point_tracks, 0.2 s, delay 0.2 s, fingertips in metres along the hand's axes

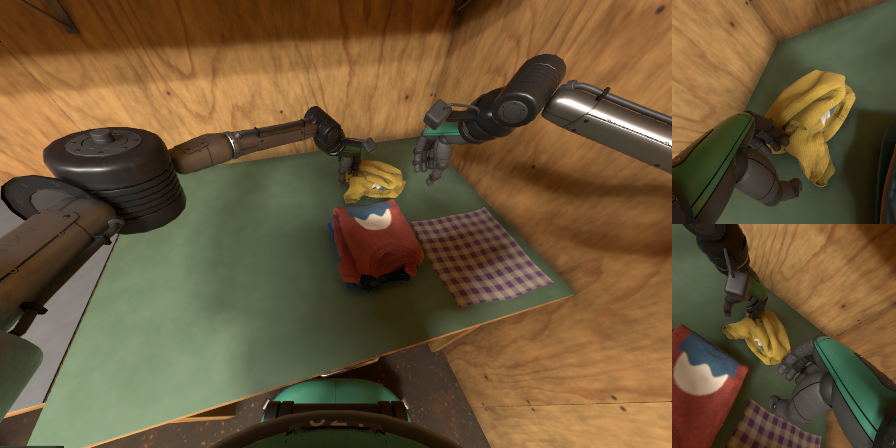R 193 -110 485, -1 64 77, -22 -75 63, 29, tips 15 25 124, 21 69 125, 4 69 125, -12 70 122, -28 71 110. L 36 -138 662, 0 65 76, -50 66 -56, 47, tips 15 -16 124, 21 -77 126, 4 -78 125, -13 -78 122, -27 -80 110. Base. Head 0 43. Camera 1292, 0 -64 -77
0: (445.6, 116.0, 0.393)
1: (429.9, 179.0, 0.469)
2: (419.1, 165.3, 0.500)
3 thumb: (0.015, 0.025, 0.124)
4 index: (0.021, 0.069, 0.125)
5 middle: (0.004, 0.069, 0.125)
6 ring: (-0.012, 0.070, 0.122)
7 little: (-0.028, 0.071, 0.110)
10: (349.4, 138.2, 0.571)
11: (341.8, 182.5, 0.643)
12: (352.4, 170.3, 0.681)
13 thumb: (0.015, -0.016, 0.124)
14 index: (0.021, -0.077, 0.126)
15 middle: (0.004, -0.078, 0.125)
16 ring: (-0.013, -0.078, 0.122)
17 little: (-0.027, -0.080, 0.110)
base: (0.000, 0.000, 0.000)
head: (-0.001, 0.749)

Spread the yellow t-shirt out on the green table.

0: (445.7, 115.9, 0.393)
1: (429.9, 179.0, 0.469)
2: (419.2, 165.3, 0.500)
3 thumb: (0.015, 0.024, 0.124)
4 index: (0.021, 0.070, 0.126)
6 ring: (-0.013, 0.069, 0.122)
10: (350.1, 154.6, 0.598)
11: (342.6, 195.3, 0.671)
12: (353.1, 183.0, 0.708)
16 ring: (-0.013, -0.079, 0.122)
17 little: (-0.028, -0.080, 0.110)
head: (-0.003, 0.750)
